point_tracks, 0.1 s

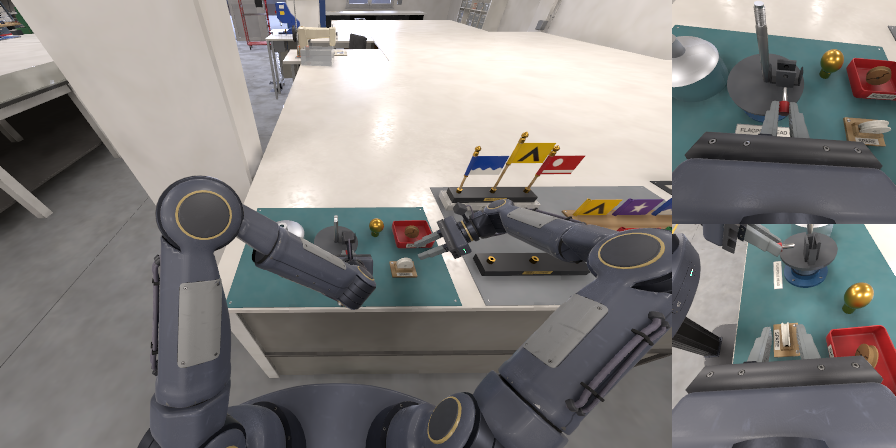R 254 77 711, -80 43 42, -1 -71 71, 35. L 36 91 708, -1 -17 99, 100 -1 1, 14. Base. Head 0 45. Camera 665, 0 -71 -71
0: (460.9, 231.9, 0.660)
1: (422.4, 256.2, 0.691)
2: (417.5, 241.7, 0.730)
10: (349.9, 267.9, 0.590)
11: (352.7, 253.4, 0.708)
12: (341.3, 253.5, 0.708)
base: (0.000, 0.000, 0.000)
head: (-0.001, 0.785)

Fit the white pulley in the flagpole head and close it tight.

0: (454.8, 235.3, 0.670)
1: (417.0, 258.5, 0.702)
2: (412.7, 245.1, 0.739)
10: (349.8, 267.9, 0.590)
11: (350.4, 253.4, 0.708)
12: (343.6, 253.5, 0.708)
head: (0.002, 0.784)
